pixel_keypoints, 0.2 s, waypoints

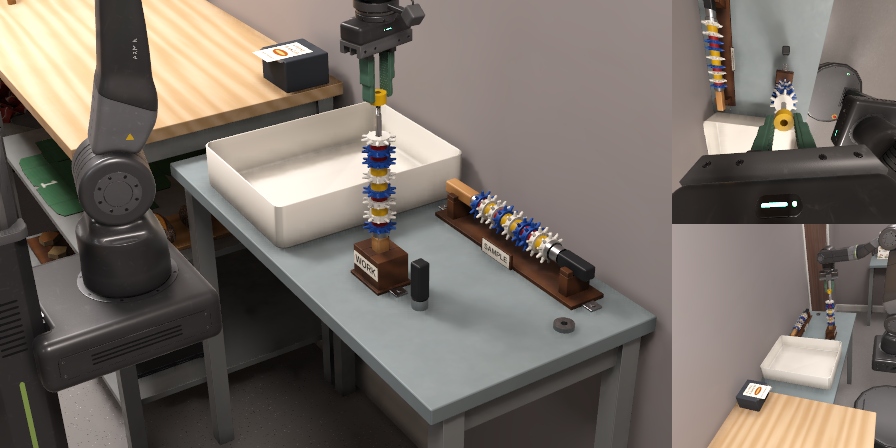R 65 -208 1672, 4 87 49, -74 35 -57, 27. Base. Camera 979, -4 -87 -49

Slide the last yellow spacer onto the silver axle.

R540193501550298499531308502 B500500500
